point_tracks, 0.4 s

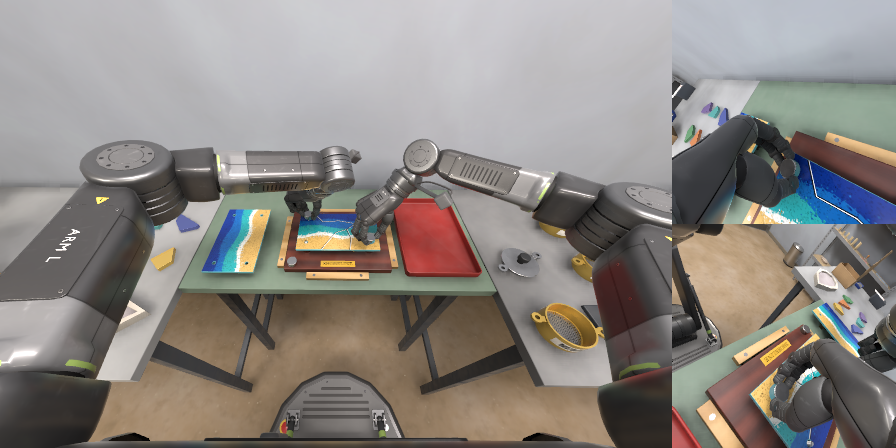R 90 34 575, 0 67 74, -93 27 -24, 17, tips 15 30 124, 24 61 125, 6 63 125, -10 42 56, -22 42 51. L -78 -31 632, 0 66 75, 81 44 -39, 18, tips 15 -29 125, 24 -62 125, 7 -61 126, -10 -43 56, -22 -42 51. Base. Head 0 46. Camera 526, 0 -66 -75
0: (376.7, 201.5, 0.486)
1: (376.5, 234.1, 0.580)
2: (363.7, 238.1, 0.571)
3: (0.015, 0.030, 0.124)
4: (0.024, 0.061, 0.125)
5: (0.006, 0.063, 0.125)
6: (-0.010, 0.042, 0.056)
7: (-0.022, 0.042, 0.051)
10: (303.1, 177.3, 0.543)
11: (312.6, 214.9, 0.625)
12: (302.5, 209.2, 0.640)
13: (0.015, -0.029, 0.125)
14: (0.024, -0.062, 0.125)
15: (0.007, -0.061, 0.126)
16: (-0.010, -0.043, 0.056)
17: (-0.022, -0.042, 0.051)
base: (0.000, 0.000, 0.000)
head: (0.000, 0.806)

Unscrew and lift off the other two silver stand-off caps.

0: (376.5, 200.9, 0.484)
1: (373.9, 234.5, 0.576)
2: (366.2, 236.9, 0.570)
3: (0.015, 0.045, 0.119)
4: (0.022, 0.054, 0.123)
5: (0.006, 0.056, 0.123)
6: (-0.011, 0.042, 0.056)
10: (302.8, 176.3, 0.541)
11: (310.3, 213.0, 0.626)
12: (304.3, 209.6, 0.635)
13: (0.015, -0.042, 0.121)
14: (0.023, -0.057, 0.124)
15: (0.006, -0.054, 0.123)
17: (-0.021, -0.041, 0.051)
